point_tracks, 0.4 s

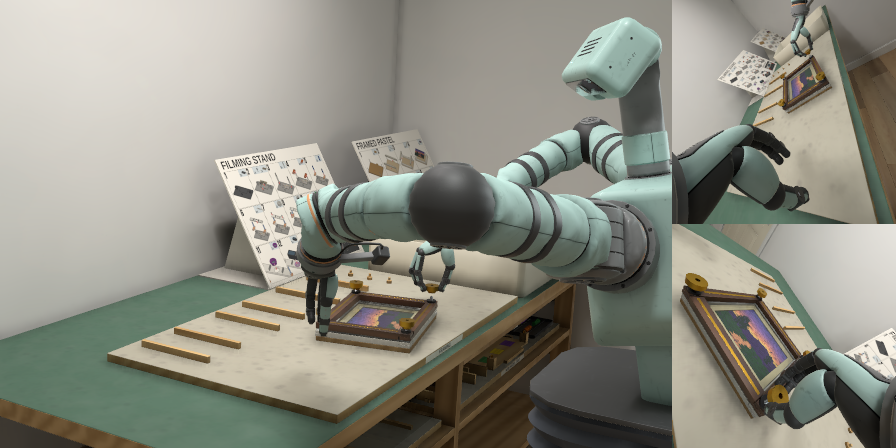R 183 117 1814, -4 98 20, -100 -6 8, 21, tips 13 23 104, 18 55 106, 4 57 105. L -23 143 1401, -4 98 21, 17 21 -96, 42, tips 13 -12 105, 18 -66 105, 3 -67 105. Base. Camera 560, 4 -98 -20
0: (435.3, 222.8, 1.790)
1: (442.0, 285.3, 1.812)
2: (420.6, 284.0, 1.815)
3: (0.013, 0.023, 0.104)
4: (0.018, 0.055, 0.106)
5: (0.004, 0.057, 0.105)
10: (322.4, 241.1, 1.377)
11: (322.9, 327.5, 1.372)
12: (316.4, 314.5, 1.431)
13: (0.013, -0.012, 0.105)
14: (0.018, -0.066, 0.105)
15: (0.003, -0.067, 0.105)
base: (0.000, 0.000, 0.000)

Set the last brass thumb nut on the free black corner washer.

0: (435.3, 226.9, 1.789)
1: (438.6, 289.0, 1.813)
2: (424.9, 288.2, 1.815)
3: (0.014, 0.032, 0.102)
4: (0.018, 0.050, 0.104)
5: (0.004, 0.054, 0.104)
10: (322.4, 241.1, 1.377)
11: (323.0, 327.5, 1.371)
12: (316.4, 314.5, 1.431)
